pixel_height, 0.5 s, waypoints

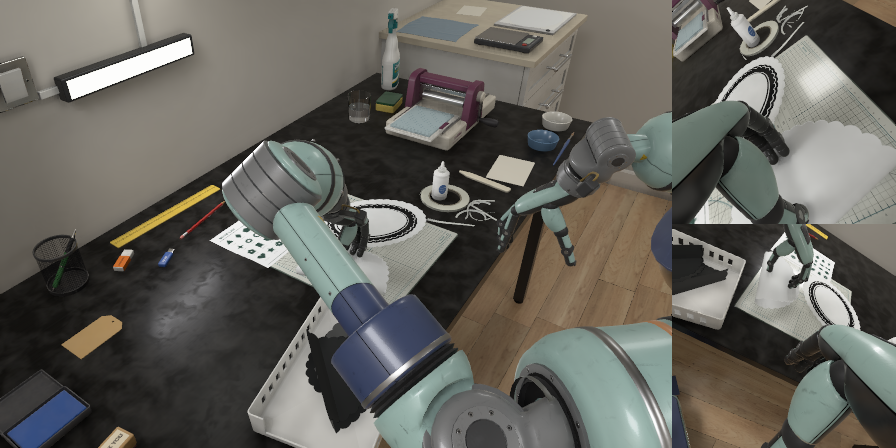R 333 594 734, 13 97 -20, -74 23 63, 96, tips 15 -12 123, 21 106 124, 4 107 125, -13 107 122. L 20 718 875, -9 99 -13, -52 -16 -84, 53, tips 15 -12 124, 21 -81 125, 4 -80 125, -13 -81 121. Camera 773, -1 59 81, 100 1 0

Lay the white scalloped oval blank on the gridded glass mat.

R534251179t500500500i500500500m500500500r500500500 L347266034524498486469t501481498i500513499m500508499r500510500
